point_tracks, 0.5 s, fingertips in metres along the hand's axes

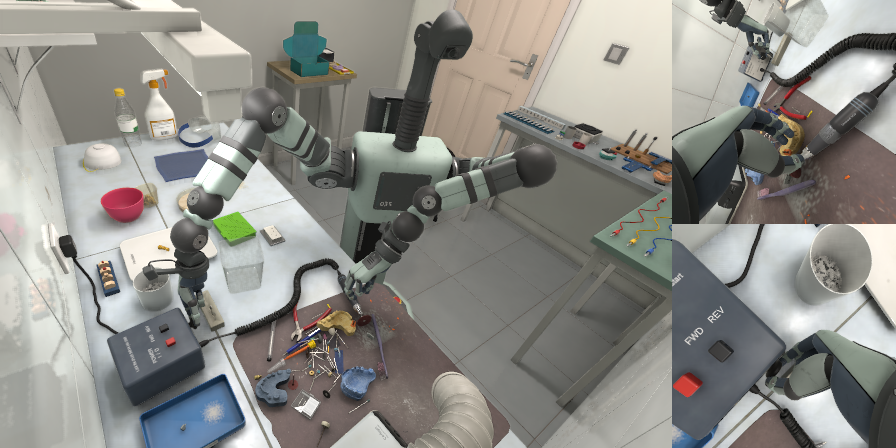R -308 211 775, 25 97 -3, -52 16 84, 9, tips 12 25 104, 13 54 105, 6 37 54, -8 35 49. L 59 166 864, -6 84 54, 90 -19 40, 24, tips 12 -21 105, 20 -58 105, 5 -58 105, -8 -34 55. Base. Camera 728, 11 -77 -62
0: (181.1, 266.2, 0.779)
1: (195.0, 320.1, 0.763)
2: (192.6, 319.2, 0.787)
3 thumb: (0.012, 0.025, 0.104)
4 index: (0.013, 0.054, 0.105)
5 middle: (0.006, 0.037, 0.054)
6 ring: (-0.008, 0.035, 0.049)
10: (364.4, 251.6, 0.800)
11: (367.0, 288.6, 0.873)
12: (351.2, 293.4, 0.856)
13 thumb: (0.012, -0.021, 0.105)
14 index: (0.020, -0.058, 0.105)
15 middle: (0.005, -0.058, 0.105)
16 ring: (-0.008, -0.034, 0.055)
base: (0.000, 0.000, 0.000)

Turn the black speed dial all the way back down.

0: (184.8, 267.8, 0.747)
1: (194.9, 321.5, 0.765)
2: (192.3, 318.3, 0.781)
3 thumb: (0.014, 0.039, 0.100)
4 index: (0.015, 0.042, 0.101)
5 middle: (0.006, 0.037, 0.053)
6 ring: (-0.008, 0.035, 0.047)
10: (364.4, 251.7, 0.800)
11: (367.0, 288.7, 0.873)
12: (351.2, 293.5, 0.856)
